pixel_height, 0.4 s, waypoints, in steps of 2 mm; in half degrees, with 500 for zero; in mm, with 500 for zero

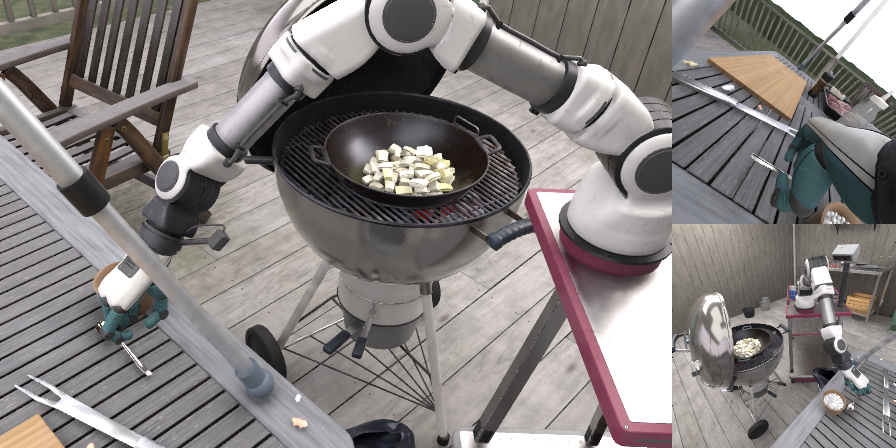R -254 729 681, -2 100 -3, -69 -4 -73, 10, tips 18 29 106, 17 65 108, 6 43 74, -10 40 66. Camera 1508, 3 60 80, 100 -5 0

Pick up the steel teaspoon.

R131360369499502502501t500499501i500500500m500500500
